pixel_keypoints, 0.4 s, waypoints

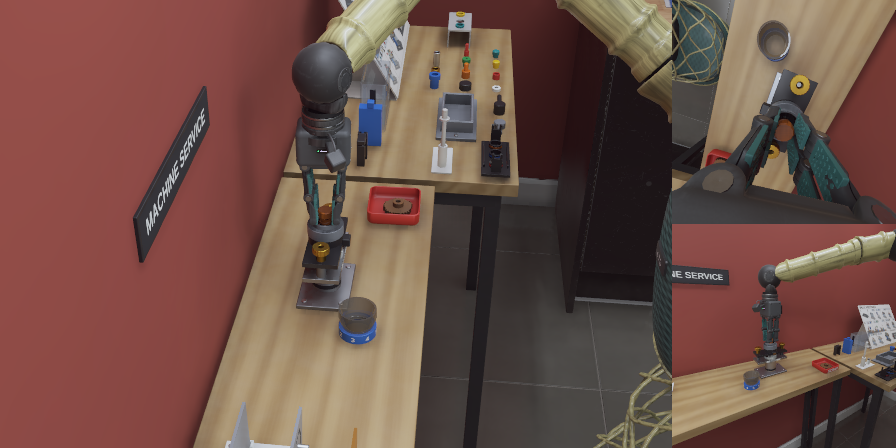R -17 -27 1543, 1 82 57, -100 -1 4, 22. Camera 1002, -1 -83 -56

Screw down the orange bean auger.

R488374500496481493482466508
